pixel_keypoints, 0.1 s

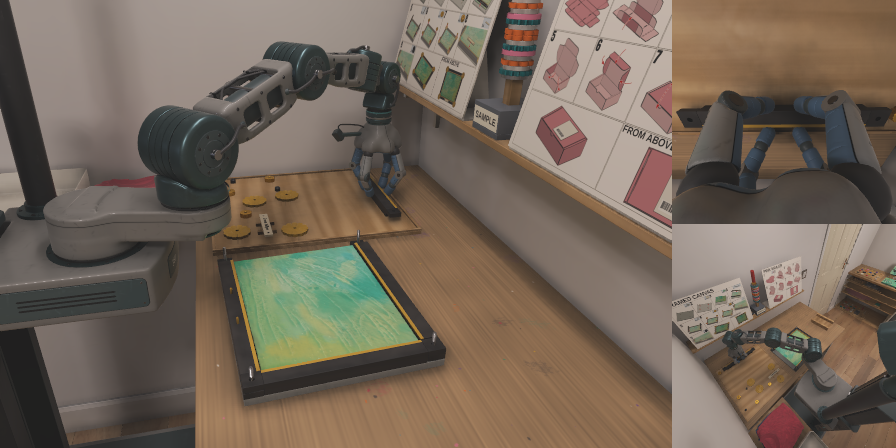R 98 -93 1298, 0 90 44, 53 -37 76, 42, tips 0 -30 158, 31 0 158, 0 31 158, -32 0 158. Base. Camera 520, 1 -90 -44

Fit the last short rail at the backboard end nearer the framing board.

R541371500535446506543438494t500511495i484500493m500484493r516500493 B500500500
